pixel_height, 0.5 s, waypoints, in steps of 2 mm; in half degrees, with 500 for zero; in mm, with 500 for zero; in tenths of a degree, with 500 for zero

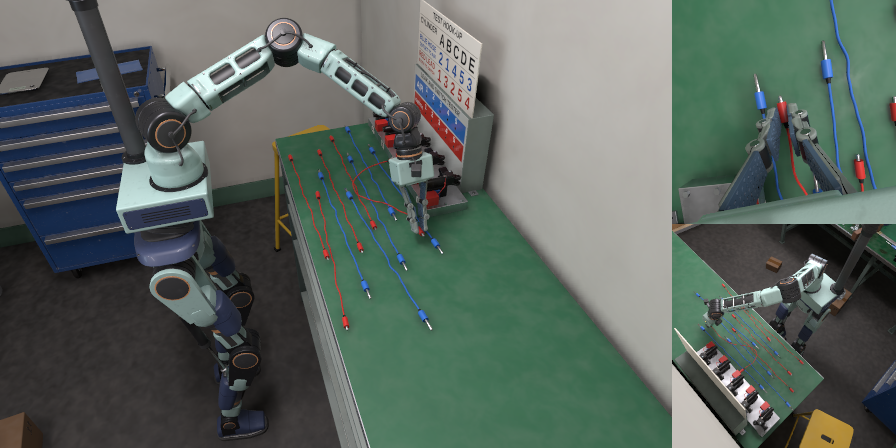R 169 853 1010, 12 94 -33, -94 1 -33, 12. Base. Camera 1772, -4 64 77, 100 6 0

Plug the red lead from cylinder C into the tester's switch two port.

R397174487499433500488 B500500500
